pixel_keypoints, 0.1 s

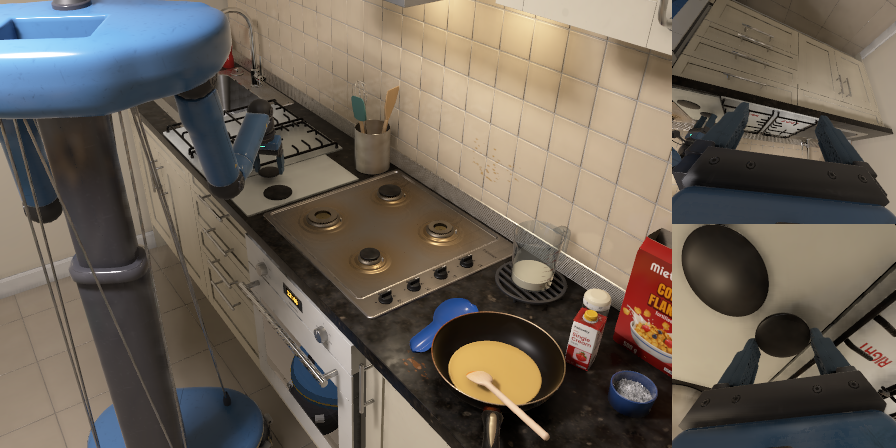R -219 -184 2142, 6 73 68, -98 -10 19, 71. L -782 -250 1997, 42 40 82, -71 -42 57, 94. Base. Camera 1066, -2 -84 -55

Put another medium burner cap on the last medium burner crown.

R439370488455418487432413489 L217347500 B500500500
